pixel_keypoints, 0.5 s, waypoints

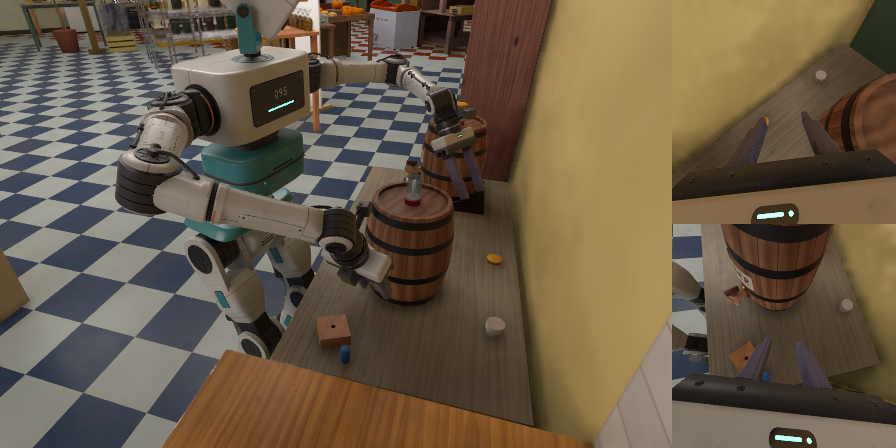R 85 138 889, 32 49 81, 81 30 -51, 46. L 373 -91 1124, 37 93 8, -76 35 -55, 64. Base. Camera 787, -1 -84 -54

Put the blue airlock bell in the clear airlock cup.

R494636517494654514520671520 L636445563646509568656491572 B500500500
